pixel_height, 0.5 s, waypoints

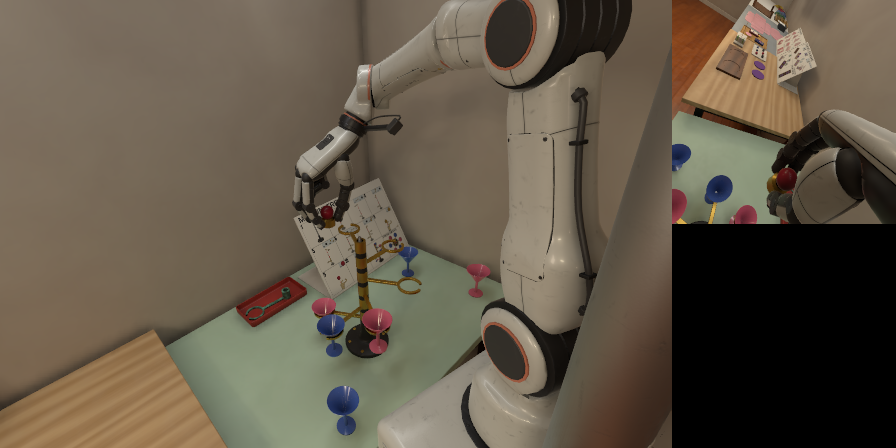R -51 367 711, -1 100 2, -94 -1 -35, 23, tips 21 45 176, 33 89 178, 9 89 178, -15 61 79, -31 60 72. Base. Camera 790, -4 48 88, 100 9 0

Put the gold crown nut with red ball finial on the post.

R353223388498459498486t500510497i499495499m500495498r500500500l501499501 B500500500
